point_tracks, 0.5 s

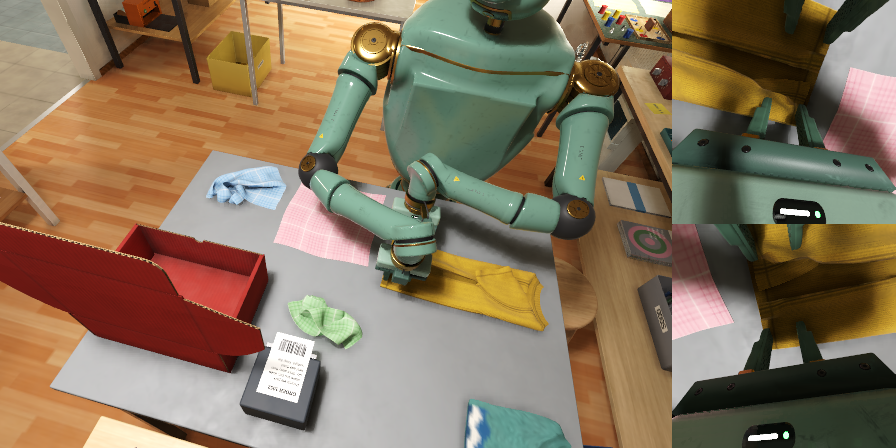R 143 127 879, -2 48 88, 97 22 -9, 34. L 176 53 938, -12 78 62, -97 -23 10, 34. Base. Camera 784, 6 -62 -79
0: (404.4, 256.4, 0.774)
1: (383.7, 273.7, 0.882)
2: (406.1, 279.0, 0.877)
10: (416.3, 205.7, 0.864)
11: (393.5, 241.3, 0.941)
12: (414.7, 246.3, 0.935)
base: (0.000, 0.000, 0.000)

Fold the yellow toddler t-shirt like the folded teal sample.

0: (403.3, 258.3, 0.782)
1: (383.0, 275.3, 0.890)
2: (405.2, 280.6, 0.885)
10: (415.2, 208.2, 0.872)
11: (392.7, 243.3, 0.948)
12: (413.6, 248.4, 0.943)
